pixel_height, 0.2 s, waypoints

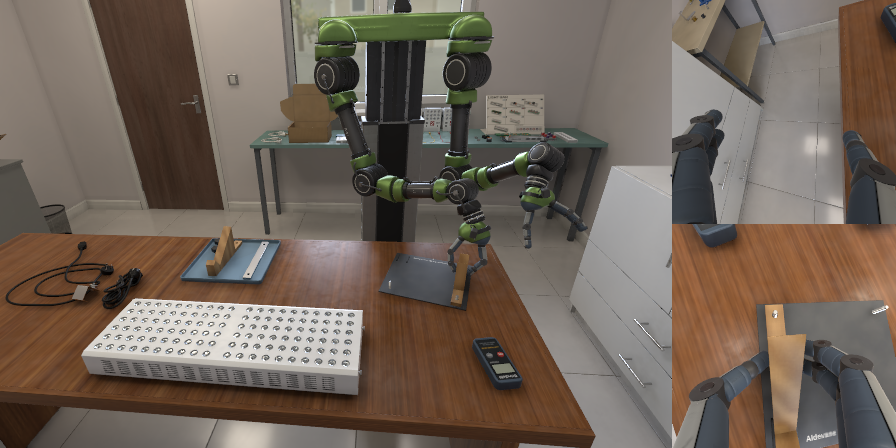R 358 624 914, -33 88 -35, -90 -18 39, 24, tips 0 -22 145, 12 20 146, -12 18 146. L 616 522 926, 27 72 -64, -92 38 4, 126, tips 0 75 145, 12 -74 147, -12 -74 147. Base. Camera 704, -1 45 89, 100 3 0

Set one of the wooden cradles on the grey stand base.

R461268080500500500496t500499500i500501500m500501500 L553234183 B500500500
